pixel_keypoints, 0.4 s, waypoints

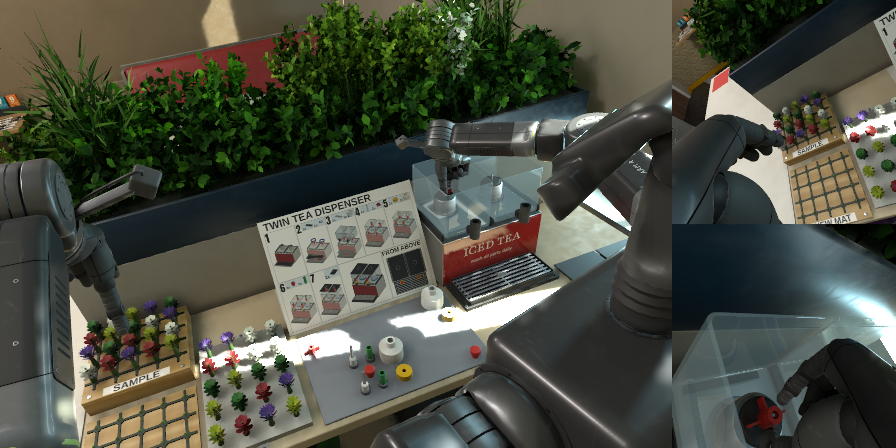R 299 -100 1204, 15 80 59, 45 -58 68, 14, tips 15 27 124, 15 67 126, 7 43 74, -10 40 66, -22 39 59. L -280 91 564, 13 82 56, 51 43 -74, 96, tips 15 12 123, 21 -106 124, 4 -106 125, -13 -107 122, -28 -104 102. Base. Camera 1670, -13 -82 -56

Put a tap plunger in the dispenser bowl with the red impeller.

R608358467607425471610417467t500502500i500498500m500500500r500500500l501500500 L235490500286648500273571500 B500500500
